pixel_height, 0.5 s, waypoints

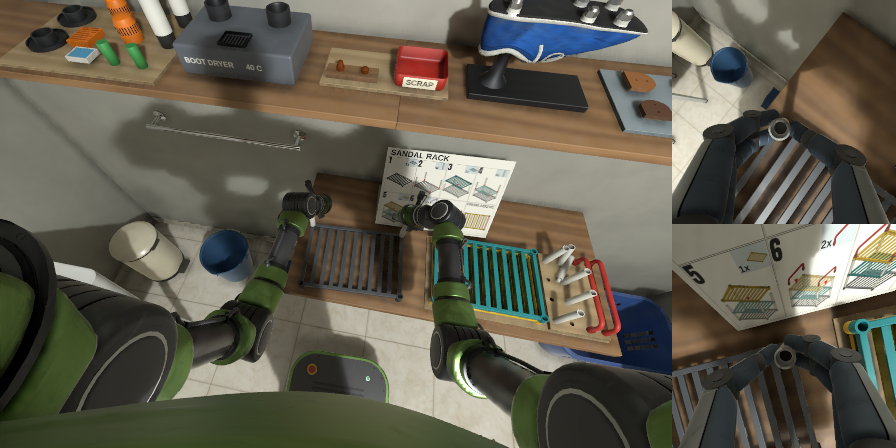R 245 860 497, 8 93 36, 95 4 -31, 7, tips 0 -13 144, 12 8 143, -12 14 145. L -83 861 542, -23 90 38, 92 7 38, 8, tips 0 12 143, 12 -13 145, -12 -14 145. Base. Camera 986, 0 87 50, 100 0 0

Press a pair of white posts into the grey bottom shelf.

R405224111498500500493t500522488i500485494m500483494 L312213109498500500492t500479488i500518493m500517493 B500500500
